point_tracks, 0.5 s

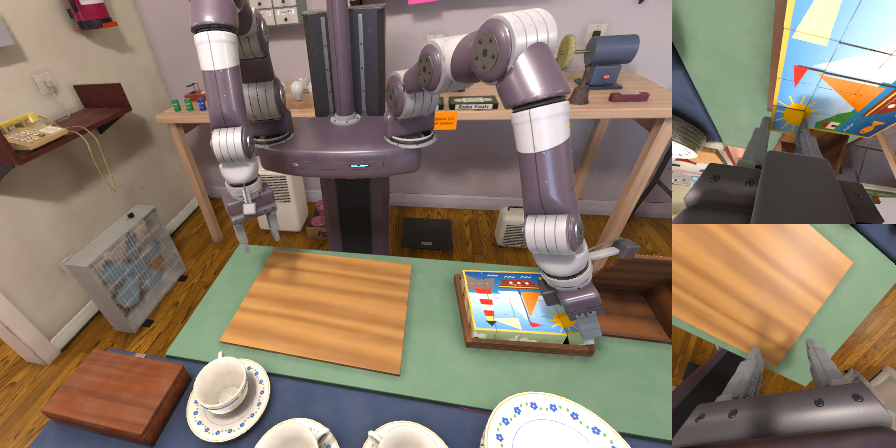R -168 34 749, 9 80 59, -88 35 -34, 60. L 439 170 598, 54 71 45, 14 -60 79, 38. Base. Camera 1357, -9 -80 -59
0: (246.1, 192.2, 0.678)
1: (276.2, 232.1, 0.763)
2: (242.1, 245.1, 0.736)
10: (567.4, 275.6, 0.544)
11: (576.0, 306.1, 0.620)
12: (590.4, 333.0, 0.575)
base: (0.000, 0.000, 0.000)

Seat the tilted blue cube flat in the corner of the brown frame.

0: (246.1, 192.1, 0.678)
1: (276.2, 232.0, 0.763)
2: (242.1, 245.0, 0.736)
10: (605.4, 277.3, 0.513)
11: (582.7, 307.5, 0.608)
12: (594.0, 332.0, 0.573)
